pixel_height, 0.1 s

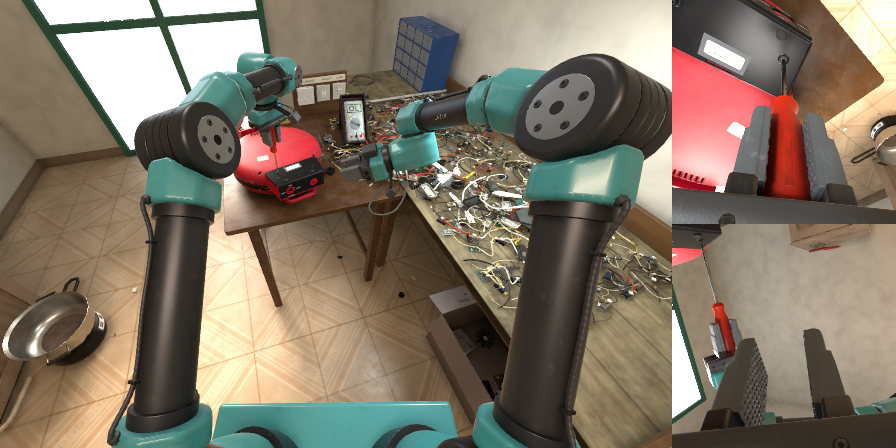R 29 458 594, -92 38 7, -8 0 -100, 29. L -195 457 746, 1 100 1, -65 1 -76, 21. Camera 739, 0 75 66, 100 0 0

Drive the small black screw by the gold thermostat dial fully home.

R346169280 L271137281499449499479
